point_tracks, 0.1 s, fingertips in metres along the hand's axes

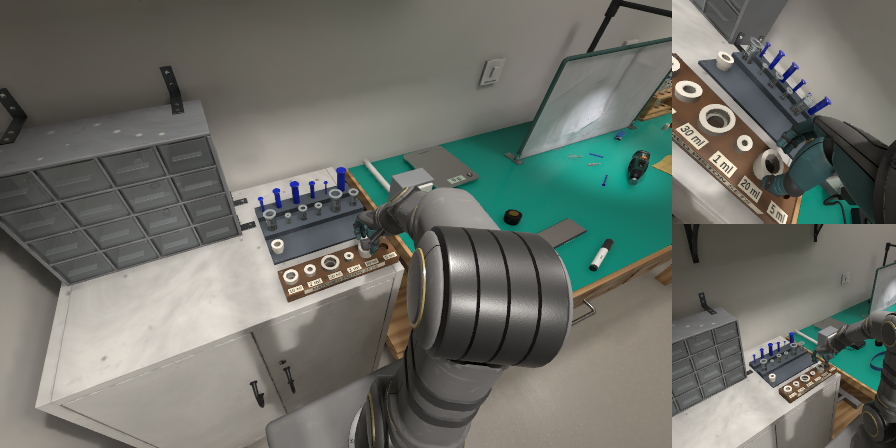R 71 43 719, -1 70 71, -40 -65 64, 40, tips 12 13 104, 20 65 105, 6 66 105. Base. Head -24 46. Camera 603, 0 -70 -72
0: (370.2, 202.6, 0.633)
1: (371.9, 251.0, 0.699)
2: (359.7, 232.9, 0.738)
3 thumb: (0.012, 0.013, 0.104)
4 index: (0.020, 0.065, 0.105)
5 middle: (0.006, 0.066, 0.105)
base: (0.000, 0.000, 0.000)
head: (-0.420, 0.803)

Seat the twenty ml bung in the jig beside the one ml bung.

0: (370.5, 200.3, 0.628)
1: (371.4, 247.2, 0.698)
2: (361.4, 232.3, 0.730)
3 thumb: (0.013, 0.017, 0.104)
4 index: (0.020, 0.061, 0.105)
5 middle: (0.006, 0.062, 0.105)
